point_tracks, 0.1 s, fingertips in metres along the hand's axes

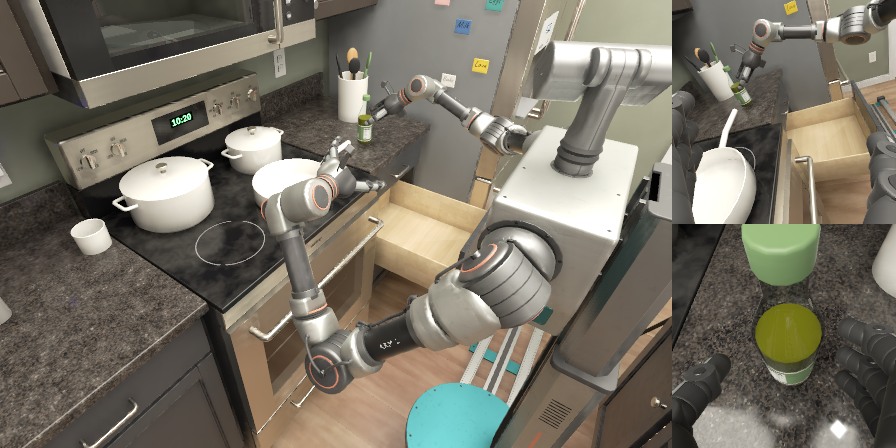R 145 -423 1537, -69 30 66, 43 -56 71, 83, tips 0 -52 145, 23 49 147, 0 49 147, -23 49 147. L 50 -141 937, 46 -41 79, 76 63 -12, 126, tips 0 76 145, 23 -74 147, 0 -74 147, -23 -74 147. Base. Camera 1657, 0 -78 -62
0: (395.3, 101.7, 1.458)
1: (366.6, 121.8, 1.501)
2: (375.9, 112.3, 1.573)
3 thumb: (0.000, -0.052, 0.145)
4 index: (0.023, 0.049, 0.147)
5 middle: (0.000, 0.049, 0.147)
6 ring: (-0.023, 0.049, 0.147)
10: (332.4, 181.2, 0.843)
11: (379.0, 183.8, 0.928)
12: (332.6, 146.8, 0.946)
13 thumb: (0.000, 0.076, 0.145)
14 index: (0.023, -0.074, 0.147)
15 middle: (0.000, -0.074, 0.147)
16 ring: (-0.023, -0.074, 0.147)
base: (0.000, 0.000, 0.000)

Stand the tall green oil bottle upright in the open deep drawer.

0: (390.0, 105.1, 1.474)
1: (362.0, 124.4, 1.520)
2: (371.0, 115.4, 1.587)
3 thumb: (0.000, -0.051, 0.145)
4 index: (0.023, 0.047, 0.147)
5 middle: (0.000, 0.047, 0.147)
6 ring: (-0.023, 0.047, 0.147)
10: (332.3, 181.2, 0.843)
11: (378.9, 183.8, 0.928)
12: (332.5, 146.8, 0.946)
